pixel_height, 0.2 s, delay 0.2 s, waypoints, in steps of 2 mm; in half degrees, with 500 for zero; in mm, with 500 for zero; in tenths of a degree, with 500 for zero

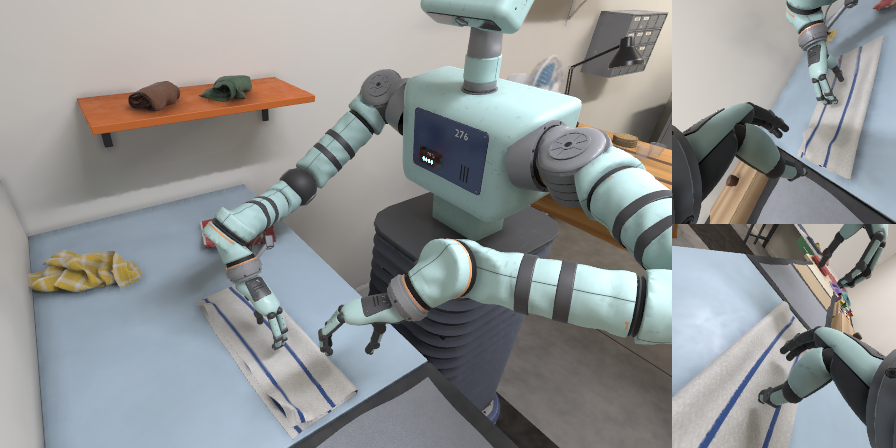R -105 580 535, 1 100 0, 62 -1 -78, 58, tips 12 4 105, 18 75 106, 3 74 105. L 37 481 417, -17 98 -1, 98 17 8, 50, tips 12 -8 104, 18 -71 106, 3 -71 105. Base. Camera 1414, 2 53 85, 100 -3 0

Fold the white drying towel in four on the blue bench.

R268330416500500500501t500500500i500500500m500500500 L348345466500499499501t500500500i500500500m500501500 B501500500
